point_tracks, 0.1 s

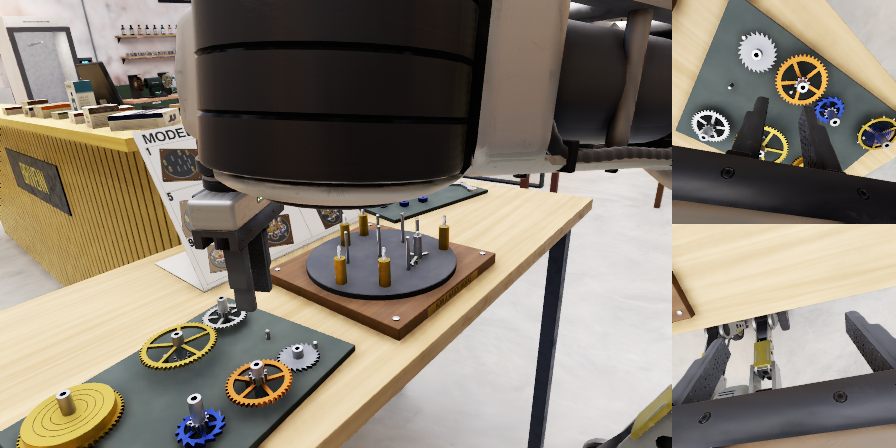R 393 -191 848, 7 93 35, 69 -30 66, 110. L -89 72 479, 7 93 37, -27 37 -89, 30. Base. Camera 363, -7 -93 -36
0: (544.4, 58.0, 0.805)
1: (524.9, 129.8, 0.805)
2: (550.5, 119.3, 0.891)
10: (236.0, 183.2, 0.435)
11: (242.7, 301.2, 0.456)
12: (262.6, 277.8, 0.501)
base: (0.000, 0.000, 0.000)

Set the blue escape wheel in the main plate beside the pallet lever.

0: (544.5, 58.0, 0.805)
1: (525.0, 129.8, 0.804)
2: (550.6, 119.3, 0.890)
10: (197.5, 197.2, 0.406)
11: (209.2, 323.4, 0.425)
12: (228.1, 296.6, 0.471)
